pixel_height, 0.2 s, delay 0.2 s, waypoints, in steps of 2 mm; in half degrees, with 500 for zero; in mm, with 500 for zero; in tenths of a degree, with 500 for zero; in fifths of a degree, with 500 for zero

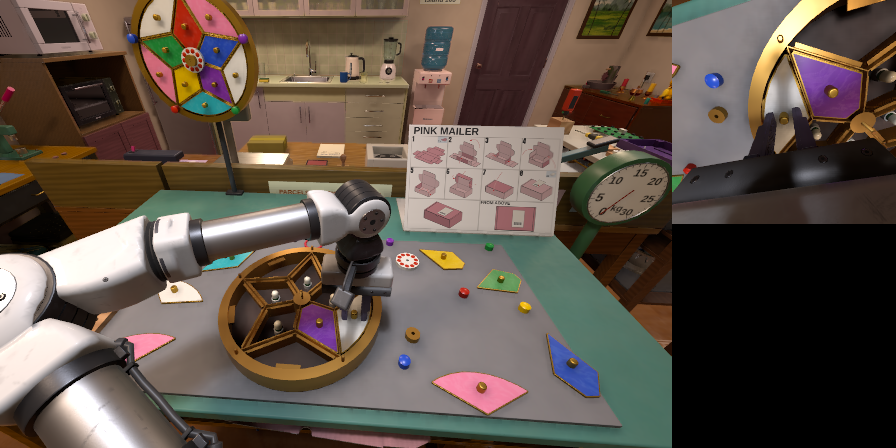R 34 423 322, 0 100 0, -100 0 7, 24. Base. Head 4 35. Camera 1341, 0 57 82, 100 0 0

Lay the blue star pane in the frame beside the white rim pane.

R355306467500500500500 B499500500
